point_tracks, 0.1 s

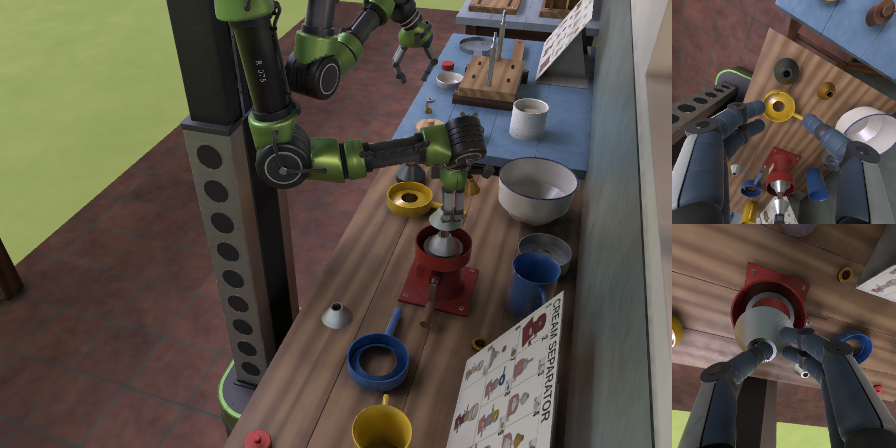R 251 -19 1303, 4 81 58, 2 58 -81, 3, tips 0 -16 144, 12 4 145, -12 4 145. L 215 -410 1625, 3 79 62, 100 -3 -2, 40, tips 0 29 146, 12 -28 146, -12 -28 146. Base. Camera 1041, -3 -78 -62
0: (452.2, 167.8, 1.233)
1: (447.1, 211.7, 1.312)
2: (448.9, 217.6, 1.293)
3: (0.000, -0.016, 0.144)
4: (0.012, 0.004, 0.145)
5: (-0.012, 0.004, 0.145)
10: (414.9, 32.4, 1.551)
11: (423.6, 74.7, 1.625)
12: (401.8, 75.4, 1.625)
13: (0.000, 0.029, 0.146)
14: (0.012, -0.028, 0.146)
15: (-0.012, -0.028, 0.146)
base: (0.000, 0.000, 0.000)

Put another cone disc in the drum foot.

0: (451.5, 169.6, 1.236)
1: (446.5, 213.8, 1.313)
2: (448.1, 218.9, 1.297)
3: (0.000, -0.005, 0.140)
4: (0.012, -0.002, 0.142)
5: (-0.012, -0.001, 0.142)
10: (414.8, 32.4, 1.551)
11: (423.5, 74.7, 1.625)
12: (401.8, 75.5, 1.625)
14: (0.012, -0.028, 0.147)
15: (-0.012, -0.028, 0.147)
